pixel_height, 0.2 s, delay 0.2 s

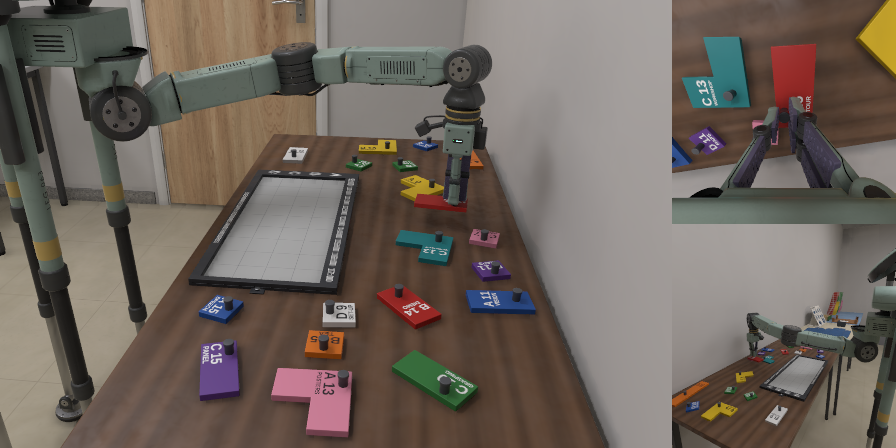R 235 442 1030, 0 100 0, 31 0 95, 12. Base. Camera 517, 0 44 90, 100 -1 0

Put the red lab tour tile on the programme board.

R411193085499458501488 B500500500
